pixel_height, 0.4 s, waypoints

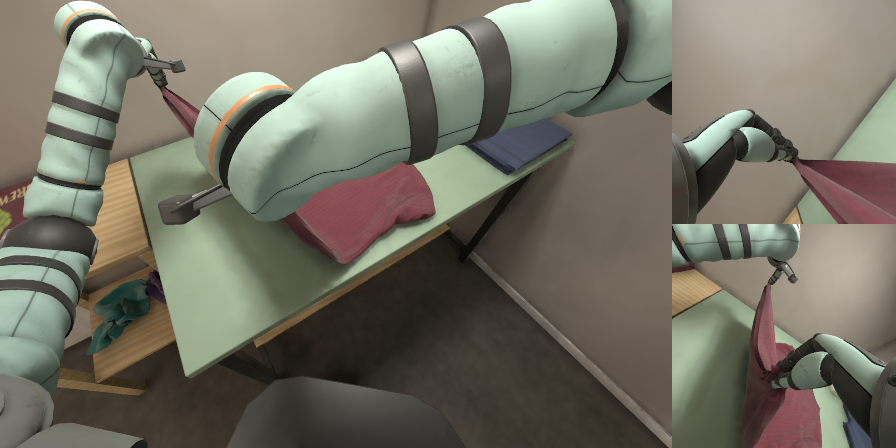R -103 270 255, -13 98 14, -24 -17 96, 0, tips 11 34 106, 19 44 106, 6 47 107. L -369 271 566, -16 92 37, 31 40 -86, 0, tips 10 -40 104, 18 -38 104, 3 -43 107. Base. Camera 539, -2 81 58, 100 2 0

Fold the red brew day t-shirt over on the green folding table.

R251209245500501498500t506538480i496477487m498485492 L154096245499501498501t507468482i496518489m501514492 B500500500
